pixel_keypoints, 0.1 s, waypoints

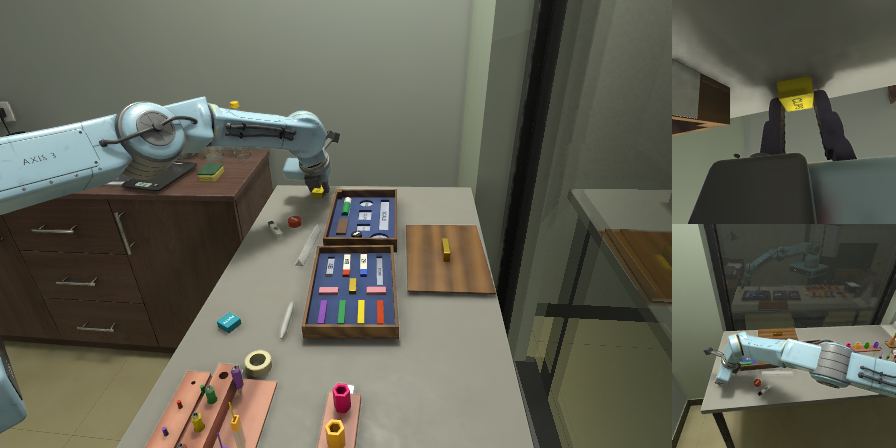R -29 -88 1088, 19 50 84, -96 -9 28, 26. Camera 486, -6 -86 -50

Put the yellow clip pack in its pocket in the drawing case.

R475393495494440497479439495
